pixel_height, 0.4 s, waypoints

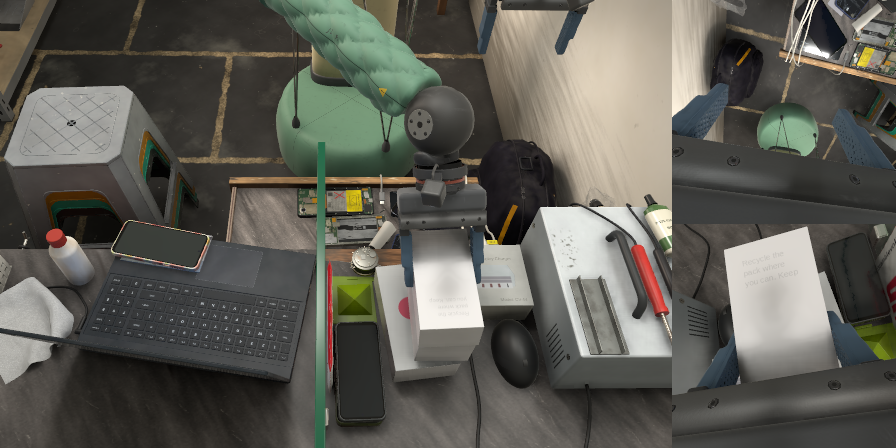R 156 664 387, 8 76 -64, -100 9 -1, 79. L 294 537 723, 0 100 0, -100 0 -1, 110. Camera 894, 1 82 58, 100 -2 0

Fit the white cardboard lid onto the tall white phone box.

R444278224500500509498 L521043356500500500500
